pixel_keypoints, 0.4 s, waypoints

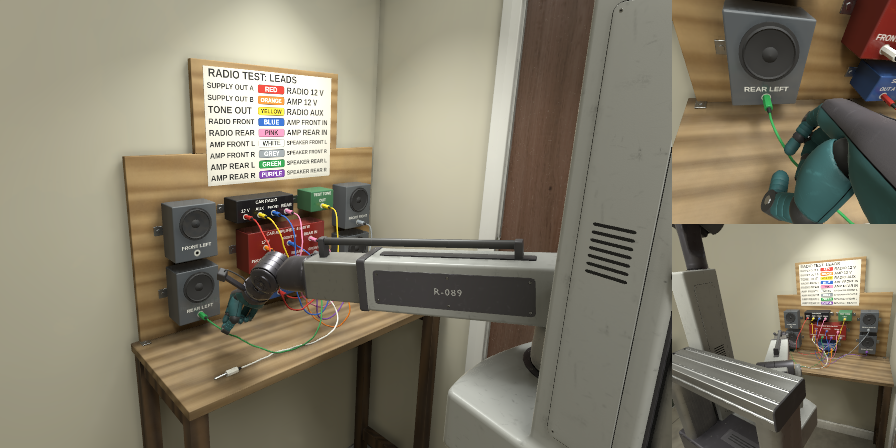R -263 245 1033, -47 88 9, -19 -21 96, 6, tips 17 30 104, 18 65 105, 7 36 86, -8 32 78, -18 32 70. Base. Camera 1419, 2 -97 -24

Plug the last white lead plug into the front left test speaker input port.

R418601499401678475394670476t500500500i500500500m500500500r500500499l500500501
